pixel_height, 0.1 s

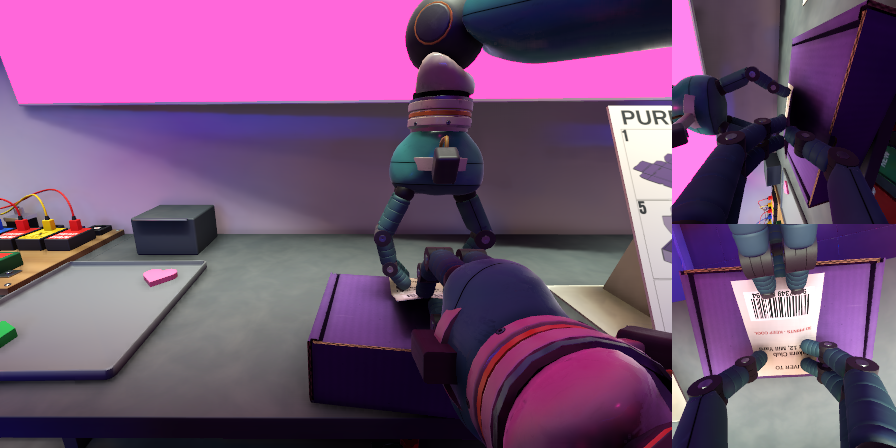R 99 156 323, -1 99 -10, -99 0 14, 36, tips 0 -27 146, 12 26 147, -12 26 147. L 87 141 245, 5 28 96, -1 96 -28, 0, tips 0 8 145, 12 -4 146, -12 -5 146. Base. Head 0 17. Camera 247, 0 30 96, 100 0 0

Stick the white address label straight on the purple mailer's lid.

R426280082500500500500t500500500i500500500m500500500 L439298105t500490496i500508496m500507497
